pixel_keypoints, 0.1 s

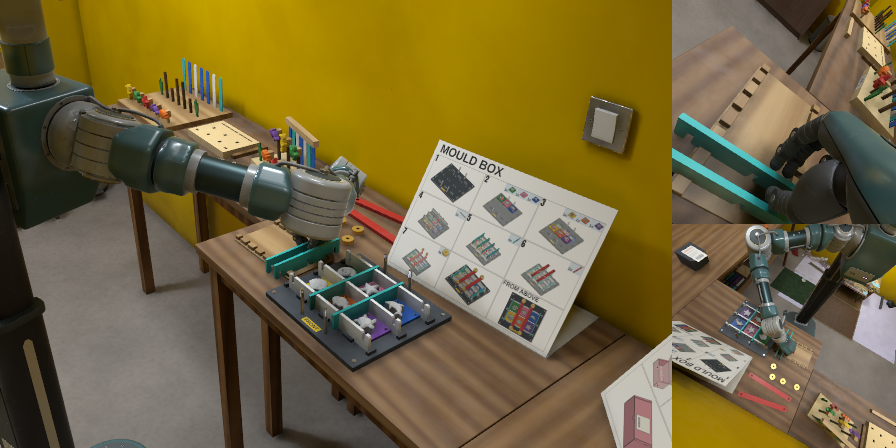R -66 43 1513, -2 87 49, -65 -38 66, 15, tips 15 32 125, 24 62 125, 6 62 126, -10 40 66, -21 39 59. Base. Camera 833, 2 -87 -50

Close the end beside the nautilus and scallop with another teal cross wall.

R470456500474530502466523498t500505500i500496501m500494500r500500500l500500500 B500500500
